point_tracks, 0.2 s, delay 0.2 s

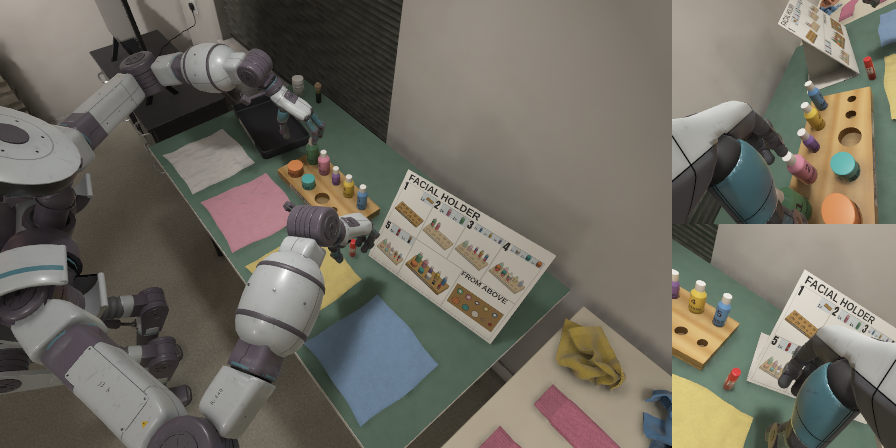R 37 67 1037, 1 60 80, 81 -48 35, 48, tips 21 24 153, 30 92 154, 6 92 155. L -115 -287 1313, 7 58 81, -96 -18 21, 76, tips 22 -10 153, 30 -106 155, 5 -106 154. Base. Camera 1054, -1 -60 -80
0: (350.4, 221.0, 0.941)
1: (338.7, 255.8, 1.025)
2: (359.7, 242.6, 1.049)
3: (0.021, 0.024, 0.153)
4: (0.030, 0.092, 0.154)
5: (0.006, 0.092, 0.155)
10: (294.3, 105.3, 1.216)
11: (286.1, 133.4, 1.323)
12: (313.7, 137.3, 1.303)
13: (0.022, -0.010, 0.153)
14: (0.030, -0.106, 0.155)
15: (0.005, -0.106, 0.154)
base: (0.000, 0.000, 0.000)

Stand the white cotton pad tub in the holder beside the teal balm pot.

0: (350.5, 221.2, 0.941)
1: (338.8, 256.0, 1.025)
2: (359.7, 242.8, 1.049)
10: (290.0, 84.5, 1.273)
11: (281.7, 114.4, 1.376)
12: (309.3, 115.0, 1.365)
13: (0.022, -0.009, 0.153)
